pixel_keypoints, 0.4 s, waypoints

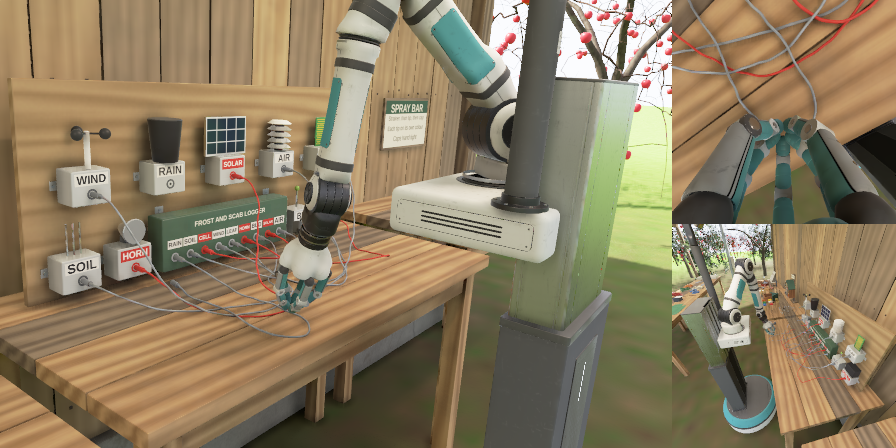R -87 157 1178, -29 83 48, 74 51 -43, 6, tips 0 -14 146, 12 -6 149, 6 6 146, -7 8 148, -11 -5 148. Base. Camera 514, 6 -97 -25

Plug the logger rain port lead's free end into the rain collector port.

R466533506441594511460615502t500490500i511498498m509512500r493510499l488498498 B500500500
